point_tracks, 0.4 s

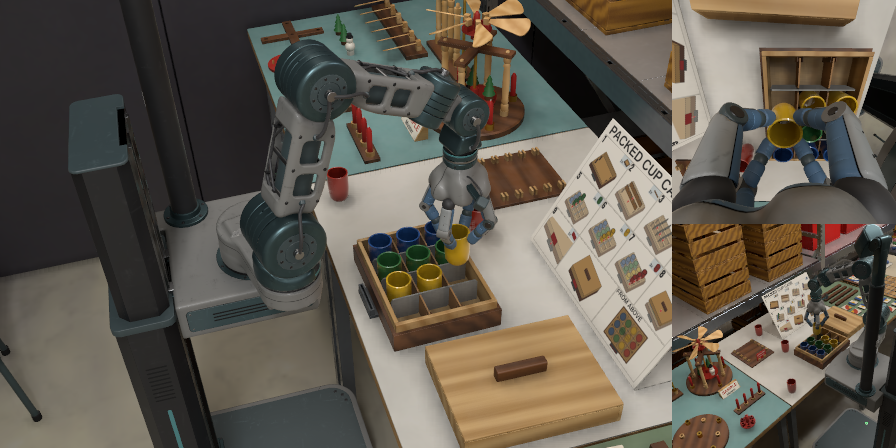R 225 13 1529, 7 77 63, -87 -27 42, 41, tips 0 -28 157, 30 0 157, 0 32 157, -30 0 158. Base. Camera 1142, -7 -78 -63
0: (458.3, 177.8, 1.454)
1: (472.1, 234.7, 1.516)
2: (441.6, 225.9, 1.542)
3: (0.000, -0.028, 0.157)
4: (0.030, 0.000, 0.157)
5: (0.000, 0.032, 0.157)
6: (-0.030, 0.000, 0.158)
base: (0.000, 0.000, 0.000)

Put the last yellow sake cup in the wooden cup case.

0: (459.7, 179.8, 1.451)
1: (470.1, 235.7, 1.516)
2: (446.8, 229.0, 1.536)
3: (0.000, -0.019, 0.154)
4: (0.017, 0.000, 0.152)
5: (0.000, 0.016, 0.152)
6: (-0.014, 0.000, 0.151)
